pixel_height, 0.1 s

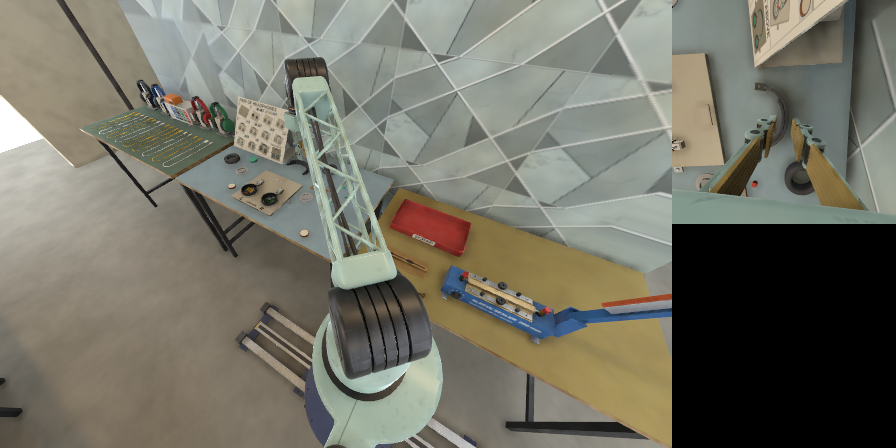R -195 713 1165, -1 100 -1, 67 2 74, 31. Base. Camera 792, 0 75 66, 100 0 0

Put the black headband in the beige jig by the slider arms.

R302154072502498499500 B500500500
